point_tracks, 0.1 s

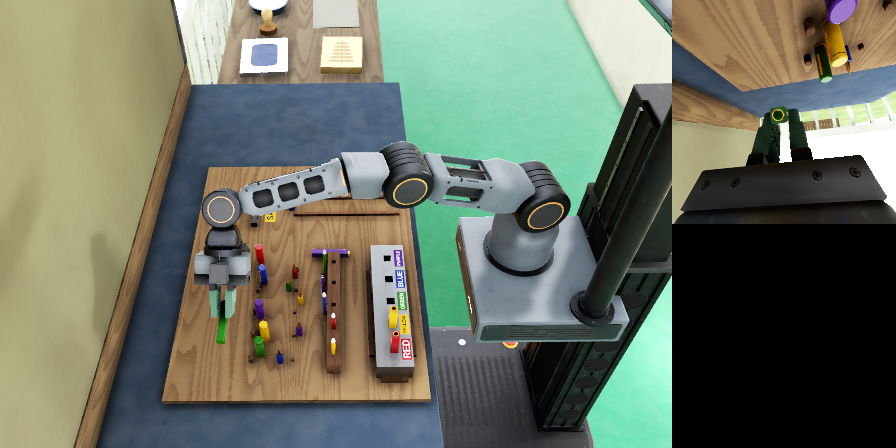R -209 157 1167, -2 99 12, 100 2 -2, 14. Base. Camera 1088, -1 -68 -73
0: (222.1, 243.9, 1.153)
1: (212.7, 307.8, 1.168)
2: (231.3, 308.3, 1.167)
base: (0.000, 0.000, 0.000)

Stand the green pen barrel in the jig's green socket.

0: (229.8, 237.7, 1.147)
1: (225.2, 302.1, 1.164)
2: (241.2, 301.5, 1.165)
